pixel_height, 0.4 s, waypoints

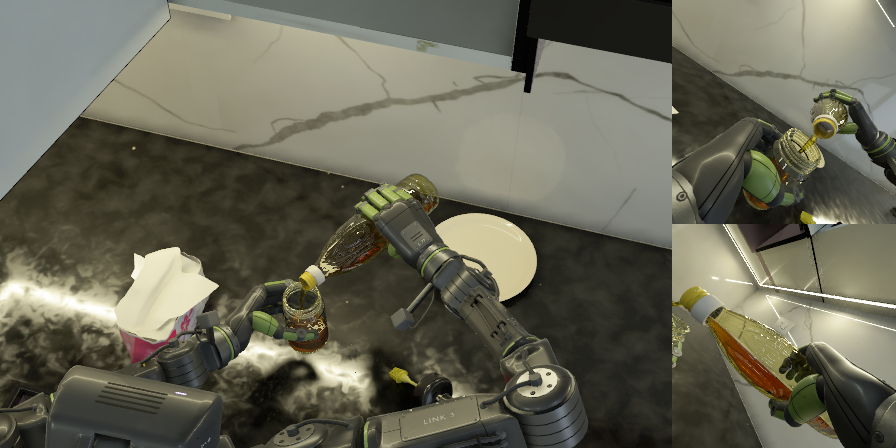R 19 1376 1143, -41 59 70, -46 -79 41, 37, tips 16 21 123, 21 75 124, 4 72 124, -13 75 121, -28 89 109. L -83 1449 1023, 97 23 6, 6 2 -100, 56, tips 15 -5 124, 21 -76 125, 4 -78 125, -12 -79 122, -27 -76 109. Camera 1567, -2 77 64, 100 3 0

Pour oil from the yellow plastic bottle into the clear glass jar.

R371222190500500500485t500522495i499488499m500499500r500498500l500498501 L308311118500501500486t500475498i500515497m500509498r500503500l500501500
